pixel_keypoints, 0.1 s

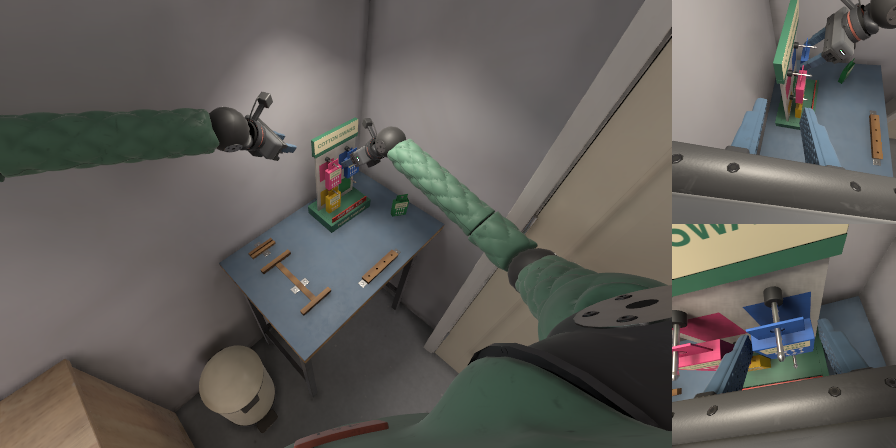R 59 -226 1075, -48 5 88, 74 -52 43, 69. L -133 -215 816, 43 -11 90, 69 69 -25, 36. Base. Head -23 49. Camera 1693, 0 -65 -76

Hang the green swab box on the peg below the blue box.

R541386477511409479529391479 L419368499 B500500500
